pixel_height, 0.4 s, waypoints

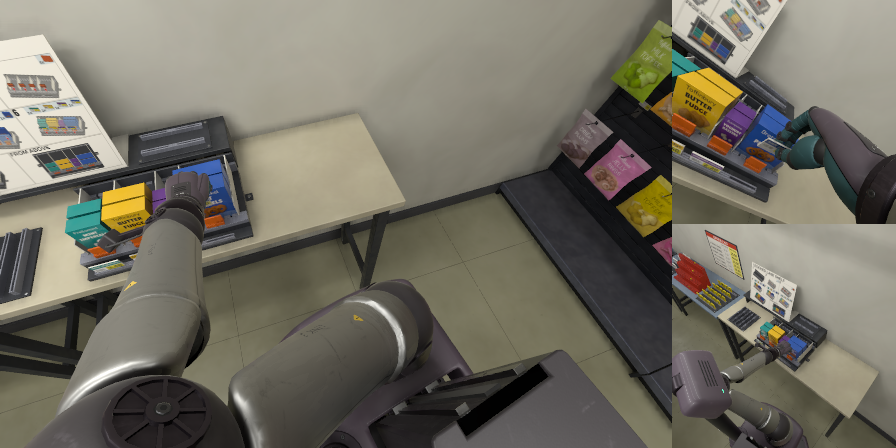R -300 546 377, -11 94 31, -30 -33 89, 0, tips 14 40 125, 24 53 125, 6 55 125, -10 42 56, -22 41 51. Base. Camera 694, 0 86 52, 100 0 0

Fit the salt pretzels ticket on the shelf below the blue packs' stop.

R211229061501500500501t502513496i498494498m500494497r500500500l501499501 B500500500
